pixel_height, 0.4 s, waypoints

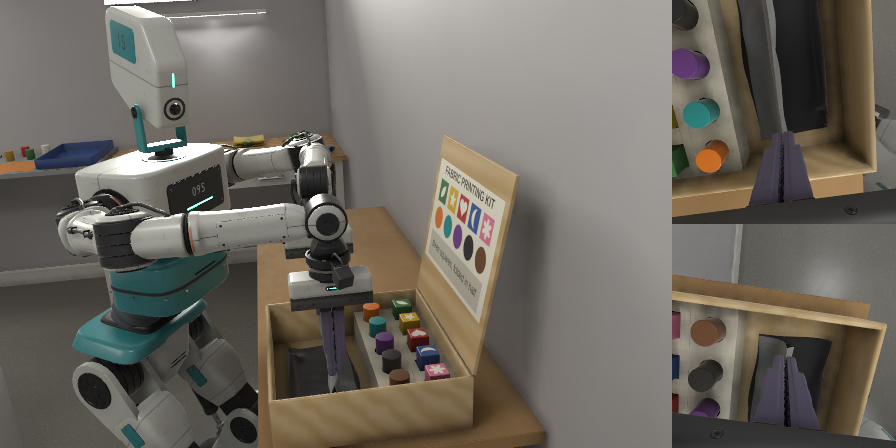R -30 534 824, 0 100 -1, -99 0 -13, 2. L -57 532 1031, -1 100 0, -99 -1 -14, 2. Base. Camera 642, -2 33 94, 100 5 0

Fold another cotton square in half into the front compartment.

R322378085500498501503 L310318086500500500498 B500500500
